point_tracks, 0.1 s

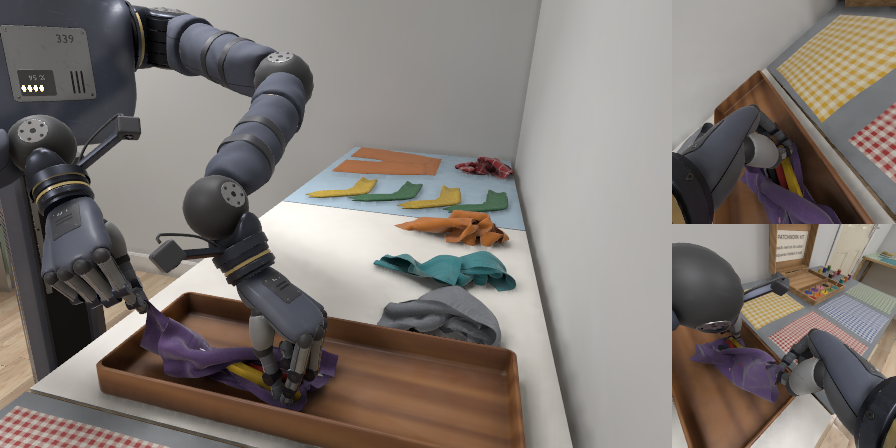R -230 91 576, 43 81 40, 24 33 -91, 0, tips 15 41 123, 17 53 124, 7 45 63, -10 42 56, -22 42 51. L -60 189 560, -7 96 26, -91 -17 38, 0, tips 15 -42 124, 18 -53 126, 6 -44 68, -10 -41 60, -21 -41 55. Base. Camera 401, 4 -94 -34
0: (71.4, 217.5, 0.528)
1: (138.7, 297.3, 0.585)
2: (136.5, 305.4, 0.567)
3: (0.015, 0.041, 0.123)
4: (0.017, 0.053, 0.124)
5: (0.007, 0.045, 0.063)
6: (-0.010, 0.042, 0.056)
7: (-0.022, 0.042, 0.051)
10: (286.5, 291.8, 0.529)
11: (274.5, 387.4, 0.564)
12: (289.9, 392.6, 0.556)
13: (0.015, -0.042, 0.124)
14: (0.018, -0.053, 0.126)
15: (0.006, -0.044, 0.068)
16: (-0.010, -0.041, 0.060)
17: (-0.021, -0.041, 0.055)
base: (0.000, 0.000, 0.000)

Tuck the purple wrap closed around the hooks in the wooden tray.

0: (71.3, 217.4, 0.528)
1: (138.6, 297.2, 0.585)
2: (136.4, 305.3, 0.567)
3: (0.017, 0.052, 0.118)
4: (0.019, 0.042, 0.119)
6: (-0.011, 0.042, 0.056)
10: (289.9, 288.0, 0.538)
11: (277.9, 382.2, 0.573)
12: (293.1, 387.2, 0.566)
13: (0.015, -0.046, 0.123)
14: (0.018, -0.049, 0.125)
17: (-0.021, -0.040, 0.054)
